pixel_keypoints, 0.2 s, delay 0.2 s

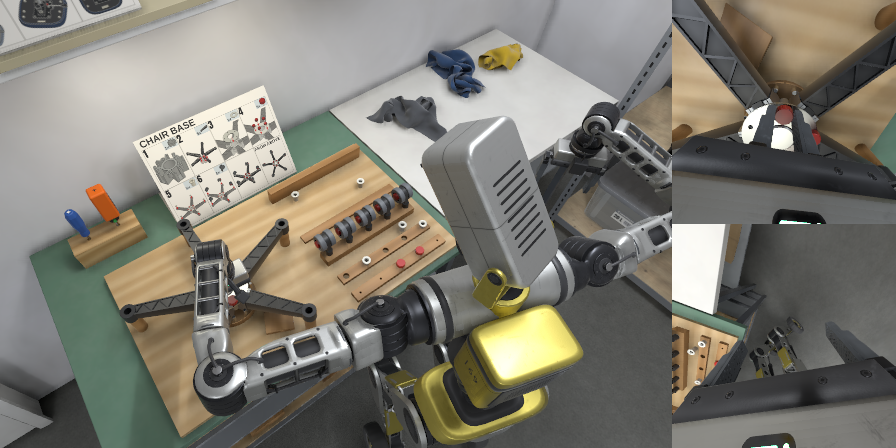R 582 -107 1137, 0 58 81, 96 23 -17, 110. L -261 188 1106, 1 58 81, -86 42 -29, 24. Base. Camera 1124, -1 -58 -81

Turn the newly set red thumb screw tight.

R744387500 L385574501386616500406603501
